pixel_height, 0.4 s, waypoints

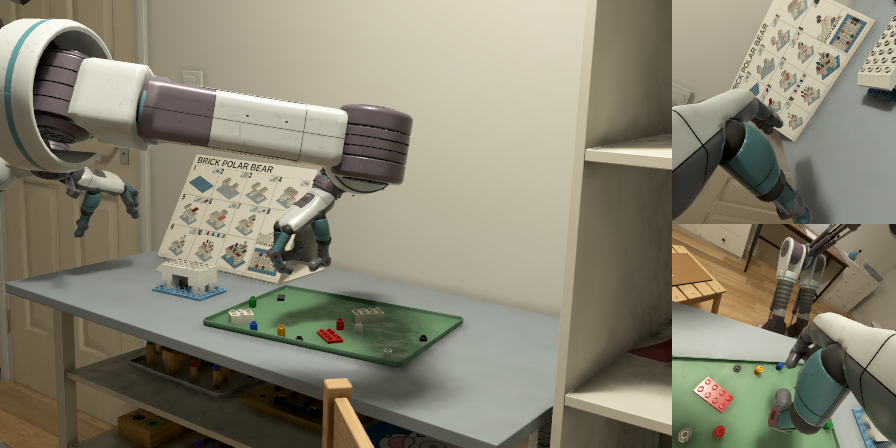R -61 446 1684, 0 100 0, -86 0 -52, 20, tips 24 30 133, 25 86 135, 9 54 93. L -540 426 2050, -10 88 47, -75 24 -62, 119, tips 22 14 152, 30 -130 154, 6 -130 154. Camera 567, 1 20 98, 100 -3 0

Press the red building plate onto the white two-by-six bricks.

R327299082499514500499t500500500i499500501m500500500 L106220142500500500500
